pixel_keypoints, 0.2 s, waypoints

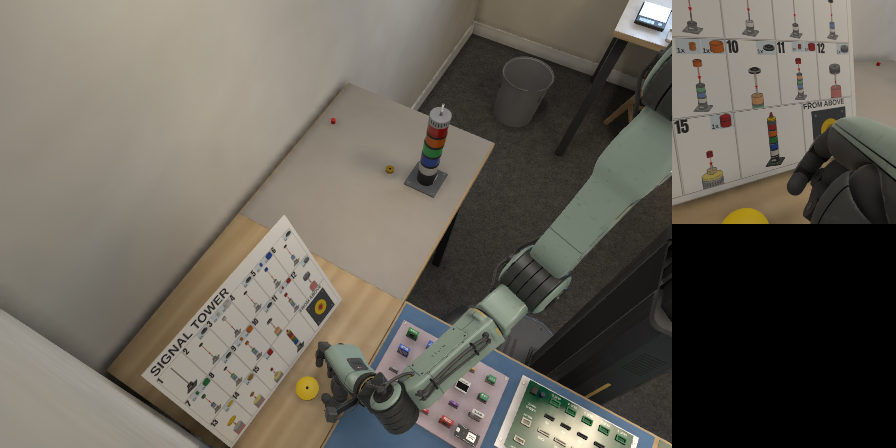R -31 345 1110, -40 55 73, -19 -83 52, 36, tips 20 18 136, 20 94 138, 8 52 89, -13 48 80. Base. Camera 1178, -1 -52 -85

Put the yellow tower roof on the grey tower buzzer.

R504706507484755505480713508t500500500i500500500m500500500r500500500 B500500500
